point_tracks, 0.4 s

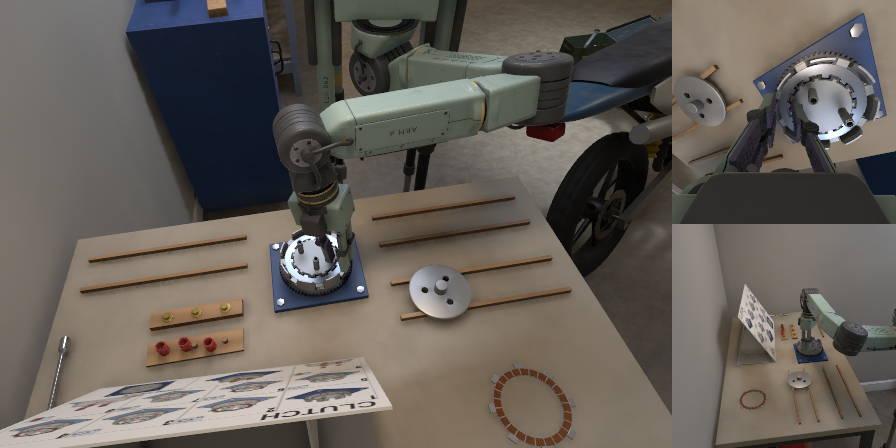R 2 53 716, 20 67 72, -91 -14 38, 21. Base. Camera 661, -4 -64 -77
0: (321.3, 204.8, 0.630)
1: (347.2, 255.4, 0.709)
2: (325.8, 251.5, 0.724)
base: (0.000, 0.000, 0.000)

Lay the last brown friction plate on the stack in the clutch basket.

0: (321.8, 196.7, 0.615)
1: (348.3, 249.4, 0.693)
2: (326.3, 245.5, 0.708)
